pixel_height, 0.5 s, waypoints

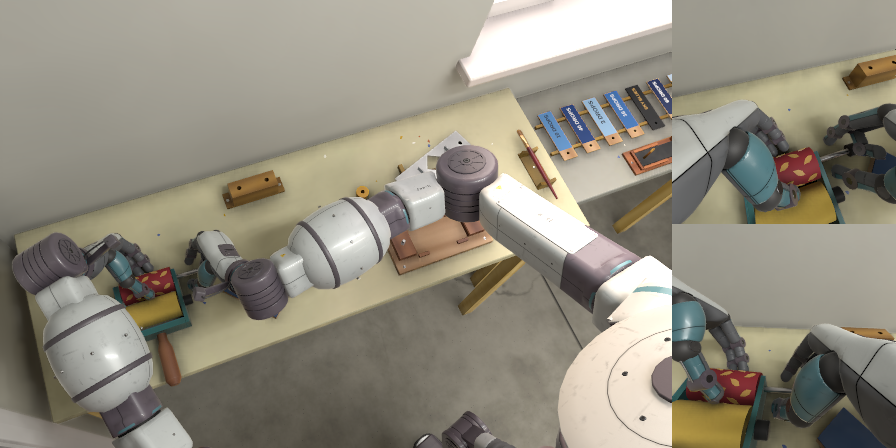R -197 1203 406, -50 86 -9, -18 0 98, 16, tips 21 33 153, 23 84 155, 9 54 90. L -290 1196 383, 55 80 -25, 31 -47 -83, 56, tips 21 -18 153, 30 -93 155, 5 -96 154. Base. Camera 1237, 8 91 40, 100 -8 0

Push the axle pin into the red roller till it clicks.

R213262033500500500501t500500500i500499500m500500503 L137268081501500501499t500499500i500498500m500499500 B500500500
